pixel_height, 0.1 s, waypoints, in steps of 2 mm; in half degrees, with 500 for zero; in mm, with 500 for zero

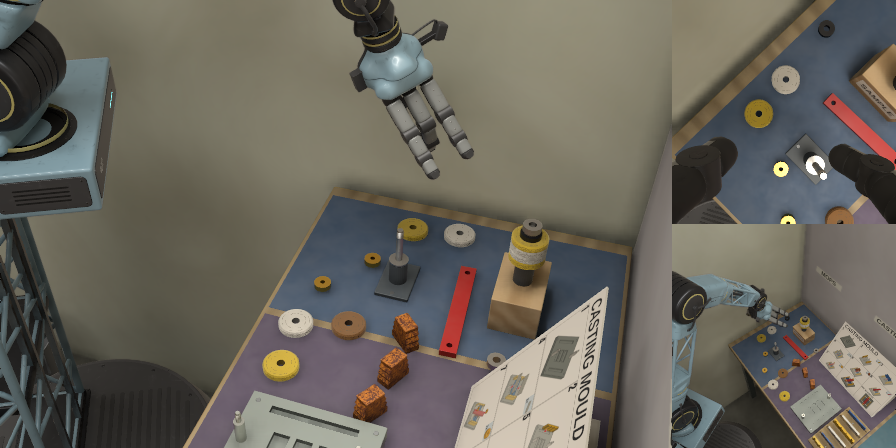R 118 720 1108, 31 94 12, 40 -1 -92, 69, tips 0 -48 176, 30 119 162, 0 45 178, -30 119 162. Camera 1842, -1 64 77, 100 1 0

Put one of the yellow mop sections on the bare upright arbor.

R411141536501498500499t500500500i500506494m500500500r500506494
